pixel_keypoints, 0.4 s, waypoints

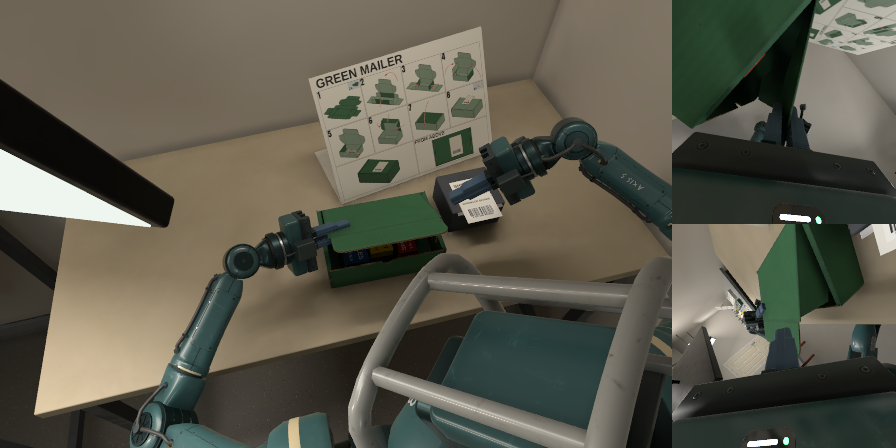R 222 -51 816, -79 43 43, 61 64 48, 0. L 15 10 876, 89 -28 35, -13 -91 -39, 8. Base. Camera 857, -7 -57 -82

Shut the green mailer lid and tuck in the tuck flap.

R634407466576465479585474482 L450533501505498502506513499 B500500500
